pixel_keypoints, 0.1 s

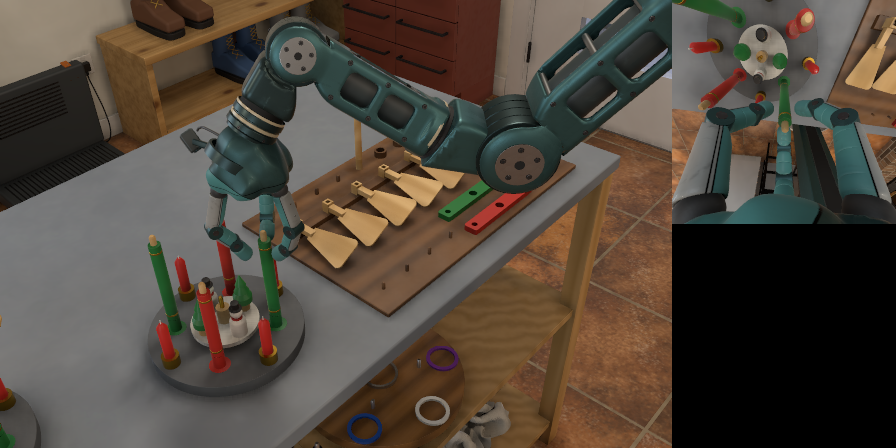R -89 23 859, 7 79 60, 90 -31 30, 30, tips 0 -23 152, 20 12 152, -20 12 152. Base. Camera 690, -5 -80 -60

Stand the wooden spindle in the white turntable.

R411394494405530494446509495t500499500i500501500m500500500 B500500500
